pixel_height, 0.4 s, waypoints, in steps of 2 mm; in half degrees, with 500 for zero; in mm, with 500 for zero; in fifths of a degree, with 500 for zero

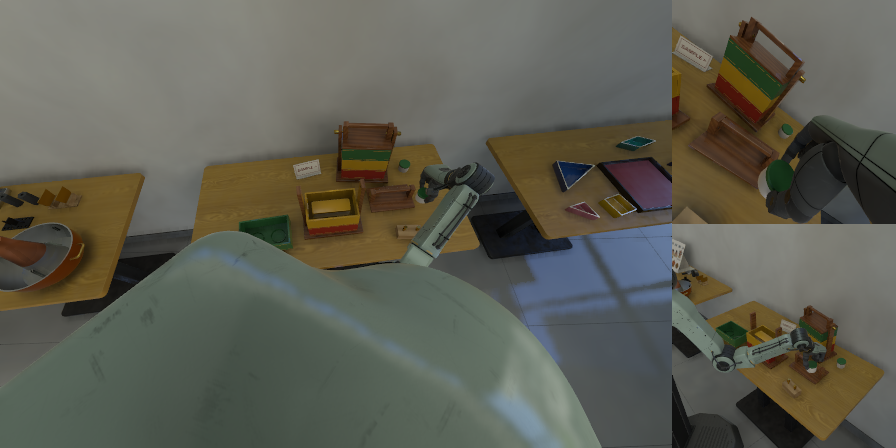R 338 701 501, 1 100 1, -9 -1 100, 29, tips 20 23 148, 20 88 150, 8 53 76, -14 51 67. Head 43 63. Camera 1619, 0 89 46, 100 0 0

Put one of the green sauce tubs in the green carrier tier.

R400205480498497501486t501516497i502485497m500500500r500500500
